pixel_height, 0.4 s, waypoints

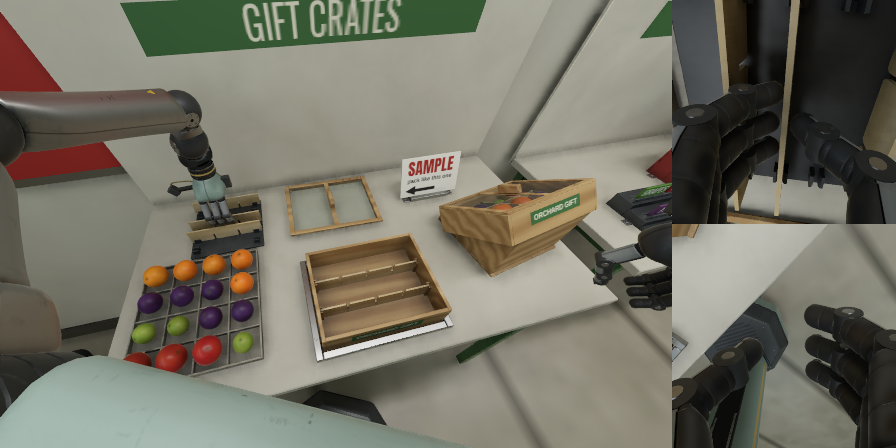R 490 404 202, 0 100 -1, 89 0 -45, 30, tips 0 -24 144, 23 23 146, 0 23 146, -23 23 146. L -327 556 492, 2 100 -9, -23 9 97, 7, tips 0 14 145, 23 -9 147, 0 -11 146, -23 -10 147. Base. Camera 608, 0 77 64, 100 0 0

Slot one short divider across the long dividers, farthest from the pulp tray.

R620283204500500500501t500499500i500500500m500500500r500500500 L222215053500501500493t500498500i500505500m500502500r500503499 B500500499
